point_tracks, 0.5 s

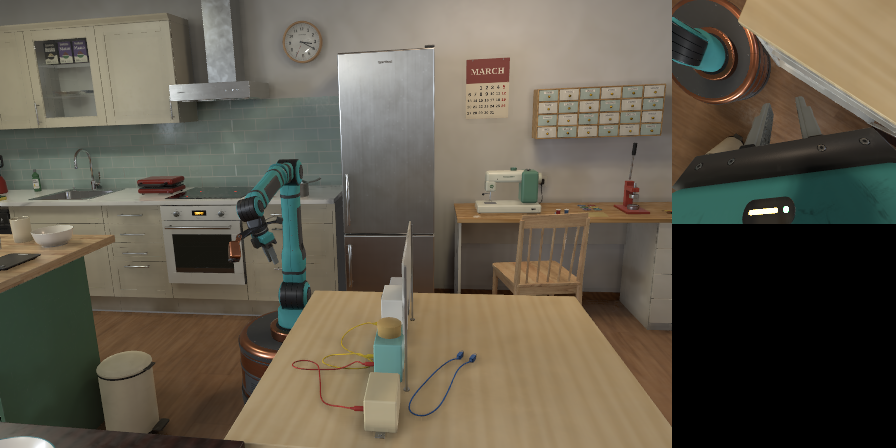R -243 137 1989, 33 86 39, 56 16 -82, 33. Base. Camera 776, -4 -97 -22
0: (260.0, 231.9, 1.942)
1: (268.8, 257.0, 2.010)
2: (275.1, 260.0, 1.967)
base: (0.000, 0.000, 0.000)

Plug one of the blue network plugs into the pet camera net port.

0: (259.5, 231.9, 1.942)
1: (268.4, 257.0, 2.010)
2: (274.7, 260.0, 1.967)
base: (-0.003, 0.039, -0.023)
